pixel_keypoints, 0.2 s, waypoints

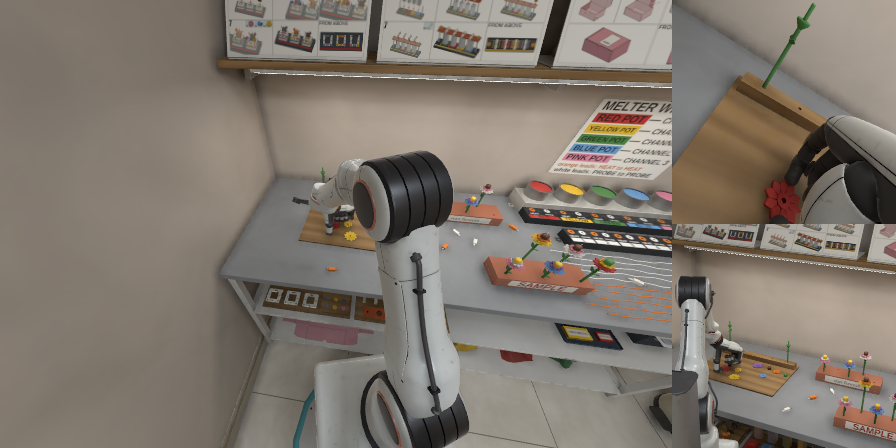R -5 10 953, 0 71 71, 37 -66 66, 22, tips 23 35 154, 24 96 156, 9 61 94, -14 58 84, -30 58 76. Base. Camera 688, 0 -71 -71

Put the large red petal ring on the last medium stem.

R499465487497501493500494483t501505498i501495499m500501497r499501496l500501497 B500500500
